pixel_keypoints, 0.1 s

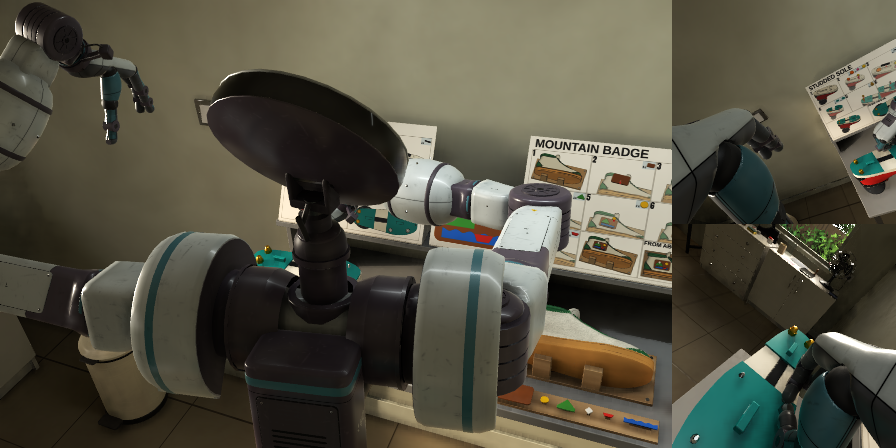R -35 87 1693, 10 82 56, -96 -6 27, 3, tips 22 41 133, 27 72 136, 9 56 79. L -421 -212 1352, 10 82 56, -24 56 -79, 119, tips 21 14 152, 30 -130 154, 6 -130 154. Base. Camera 1216, -10 -82 -56

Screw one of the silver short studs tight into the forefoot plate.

R480490501489549502483549501t506519490i504481488m500500500 L277259501 B500500500
